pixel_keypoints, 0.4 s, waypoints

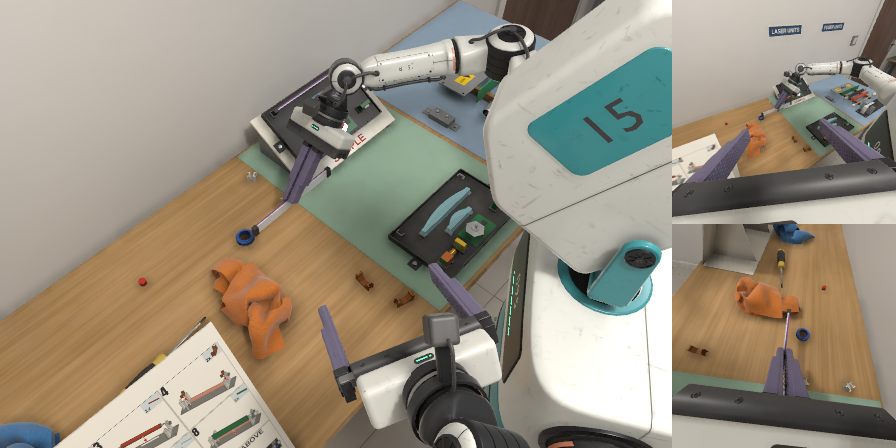R -89 -58 1124, -41 84 35, -73 -54 41, 4. L 54 86 649, -21 -37 90, 93 -35 7, 128. Base. Camera 963, -2 -60 -80

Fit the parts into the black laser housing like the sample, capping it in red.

R478378500458460501453453499 L581697501603573501486642500 B500500381
